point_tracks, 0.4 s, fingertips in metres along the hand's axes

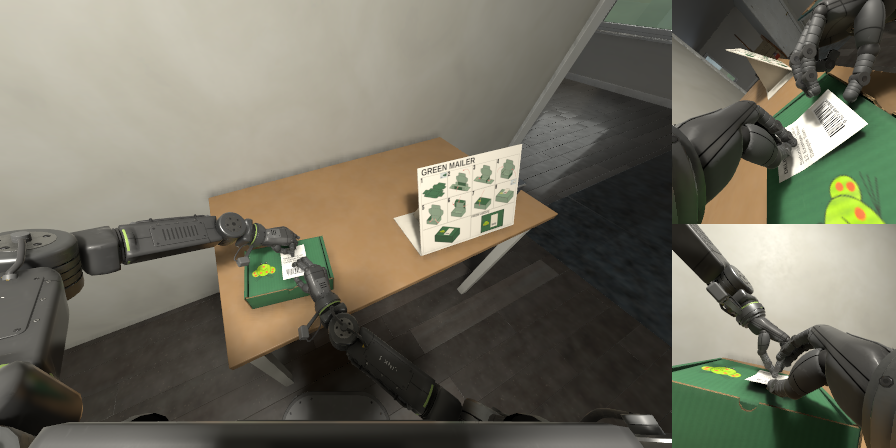R -107 133 617, -65 -8 76, -1 -99 -11, 27, tips 13 19 105, 20 59 105, 5 59 105, -9 33 55, -18 32 49. L -138 88 687, 20 59 78, -92 39 -6, 0, tips 12 -39 100, 20 -41 105, 3 -39 103, -11 -42 102, -24 -75 92. Base. Head 0 49. Camera 663, 0 -66 -75
0: (322.6, 283.6, 0.526)
1: (296.4, 279.6, 0.620)
2: (296.0, 262.9, 0.614)
3 thumb: (0.013, 0.019, 0.105)
4 index: (0.020, 0.059, 0.105)
5 middle: (0.005, 0.059, 0.105)
6 ring: (-0.009, 0.033, 0.055)
7 little: (-0.018, 0.032, 0.049)
10: (274.0, 229.6, 0.593)
11: (287.0, 253.0, 0.687)
12: (293.1, 250.4, 0.688)
13 thumb: (0.012, -0.039, 0.100)
14 index: (0.020, -0.041, 0.105)
15 middle: (0.003, -0.039, 0.103)
16 ring: (-0.011, -0.042, 0.102)
17 little: (-0.024, -0.075, 0.092)
base: (0.000, 0.000, 0.000)
head: (0.000, 0.851)

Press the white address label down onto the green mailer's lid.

0: (348.5, 295.1, 0.487)
1: (316.4, 288.9, 0.580)
2: (316.1, 271.2, 0.575)
5 middle: (0.004, 0.059, 0.105)
10: (274.1, 230.4, 0.596)
11: (287.0, 253.8, 0.689)
12: (293.2, 251.2, 0.691)
13 thumb: (0.010, -0.037, 0.101)
14 index: (0.021, -0.042, 0.106)
15 middle: (0.002, -0.042, 0.106)
16 ring: (-0.011, -0.043, 0.102)
17 little: (-0.023, -0.075, 0.092)
head: (-0.001, 0.851)
